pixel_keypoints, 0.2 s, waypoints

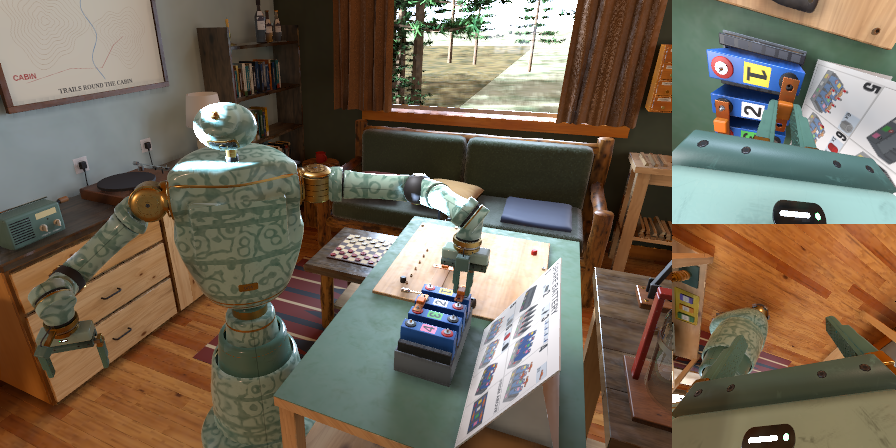R -626 347 1091, -1 87 49, -96 12 -23, 110. L 328 170 1170, 2 91 41, 90 16 -41, 19. Base. Camera 802, -2 -91 -41

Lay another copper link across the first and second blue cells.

R230655500 L628537502627599505619596498 B500500500
